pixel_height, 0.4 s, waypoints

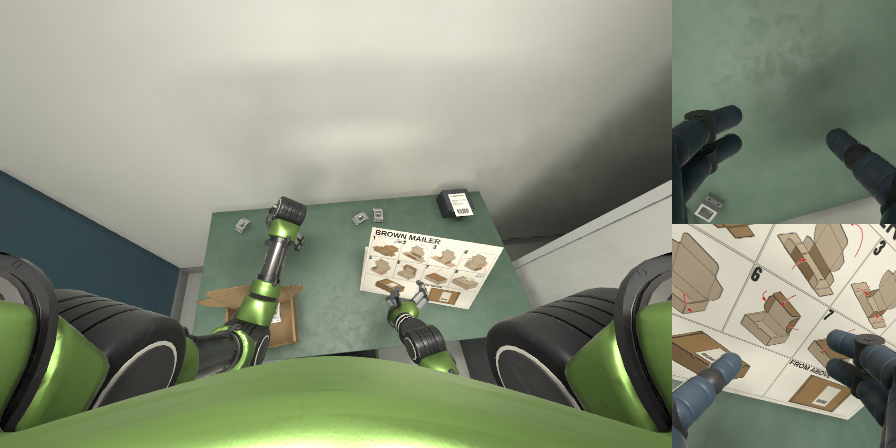R 237 807 187, 38 53 76, 80 -60 2, 62, tips 0 -40 145, 12 39 146, -12 39 147. L -172 814 361, 9 99 -8, -88 12 47, 61, tips 0 40 145, 12 -38 147, -12 -39 147. Base. Head 0 62. Camera 986, 0 88 47, 100 0 0

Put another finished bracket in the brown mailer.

R407288179500500500501t500500500i500500500m500500500 L254222143514491498501t500500500i500500500m500500500
